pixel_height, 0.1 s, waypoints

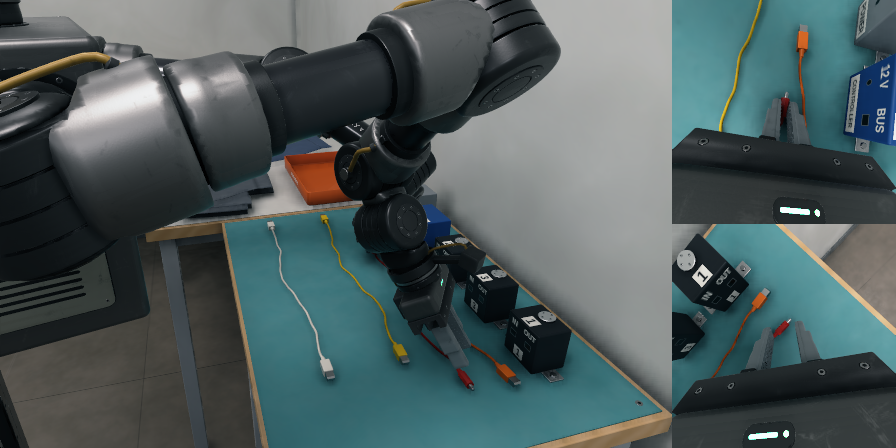R 171 460 559, 49 86 -16, -31 0 -95, 31. L 78 499 945, -14 81 56, 97 0 25, 10. Base. Camera 522, 0 43 90, 100 0 0

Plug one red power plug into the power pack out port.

R460348063500512500500 L374236046499526500490 B501500500
